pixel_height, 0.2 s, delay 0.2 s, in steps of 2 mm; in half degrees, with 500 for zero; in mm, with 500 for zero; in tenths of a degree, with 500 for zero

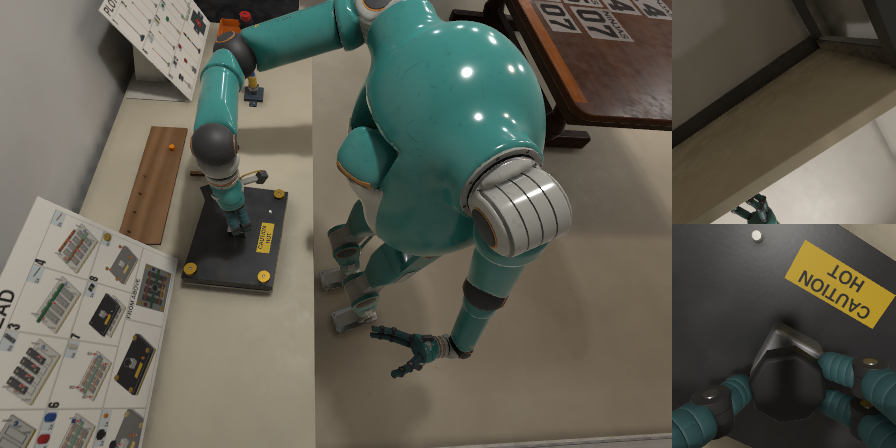R -149 676 387, 0 100 0, 47 0 -88, 35, tips 0 -26 145, 12 27 147, -12 26 146. L 244 934 149, -98 -14 -11, 17 -58 -79, 126, tips 0 75 145, 12 -74 147, -12 -74 147. Base. Camera 1544, 10 86 49, 99 -12 0

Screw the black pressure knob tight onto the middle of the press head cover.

R234216434500483500503t500497500i500502500m500502500 L385350305 B500500500
